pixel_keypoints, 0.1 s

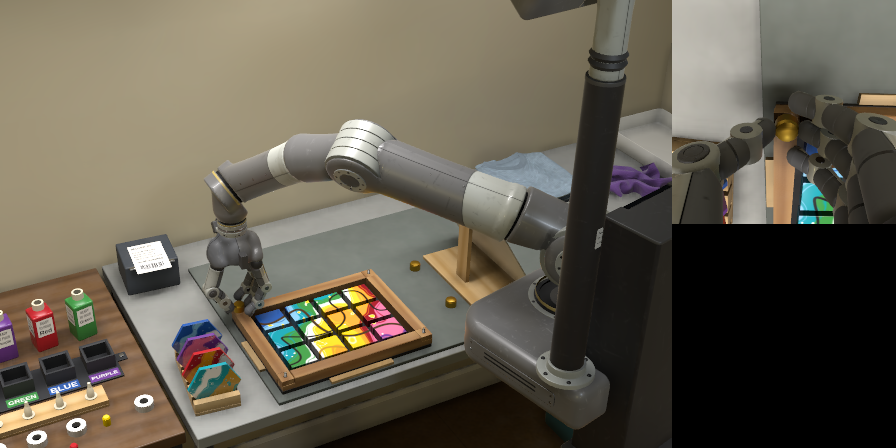R -208 163 2210, 1 85 52, 91 -23 36, 20, tips 0 -20 176, 30 13 176, 0 23 179, -30 15 176. Base. Camera 1363, -1 -85 -52

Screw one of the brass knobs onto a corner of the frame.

R398542500395613504407613497t500509497i500500500m500487496r500499500 B500500500
